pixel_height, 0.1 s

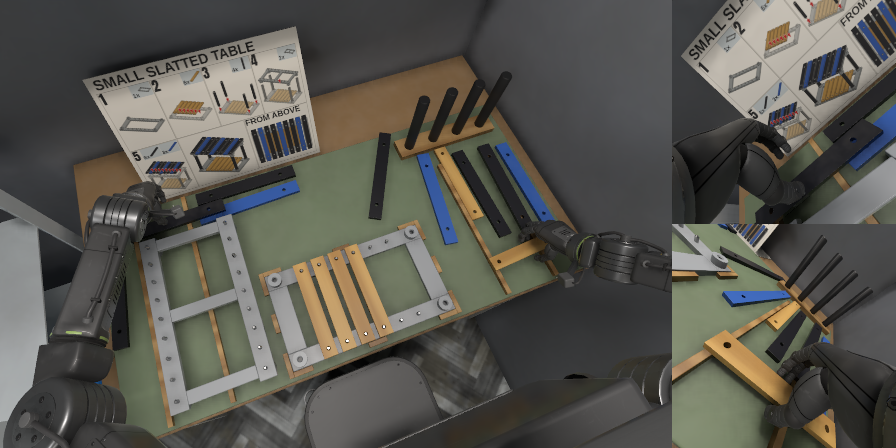R 450 805 281, -1 100 0, -39 0 92, 37, tips 12 15 104, 20 65 106, 5 64 105, -8 34 55, -18 33 50. L -357 748 340, 0 100 0, 35 0 -94, 38, tips 13 -14 104, 20 -65 105, 6 -64 105, -9 -34 55, -19 -34 49. Base. Camera 847, 2 92 38, 100 -2 0

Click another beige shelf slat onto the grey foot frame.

R531246041500500500494t500504500i500495500m500495500r500500500l500500500 L160209098500500500499t500500500i500500500m500500500r500500500l500500500 B500500500
